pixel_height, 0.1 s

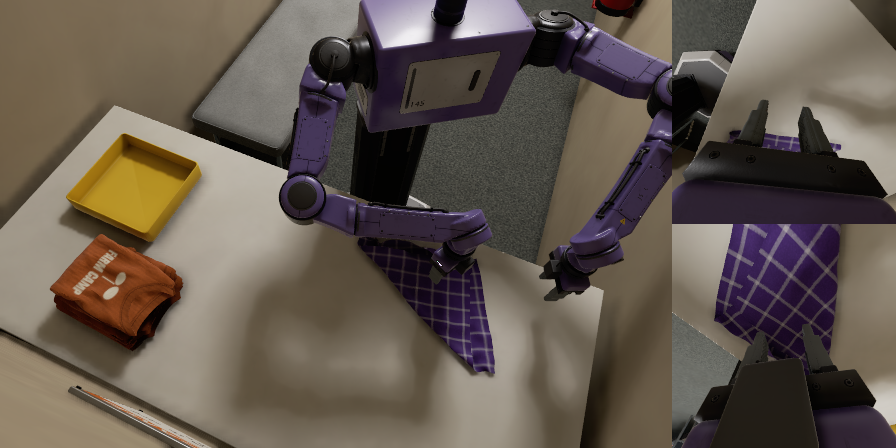R 282 1008 440, -1 100 1, -78 0 -62, 50. L 522 990 394, 0 100 0, -1 0 -100, 43. Base. Camera 1093, 2 87 49, 100 -2 0

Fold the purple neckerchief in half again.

R456274067499506500500 L548285103 B500500500
